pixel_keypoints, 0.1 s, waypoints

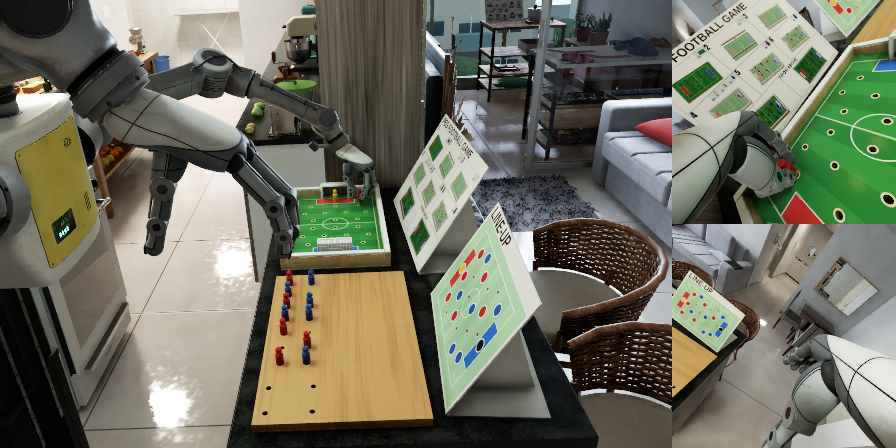R -109 12 534, 4 89 45, 100 -4 -2, 104, tips 9 -10 133, 25 112 135, 7 113 135, -11 113 131. L 68 -87 1660, 5 89 45, -91 -15 39, 7, tips 17 -39 134, 26 -62 136, 7 -62 135, -11 -46 62. Base. Camera 730, -5 -89 -45

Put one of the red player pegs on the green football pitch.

R364331501320521501449513501 L521403503520460503525461505t499492497i499506498m500503499r500500500 B500499500
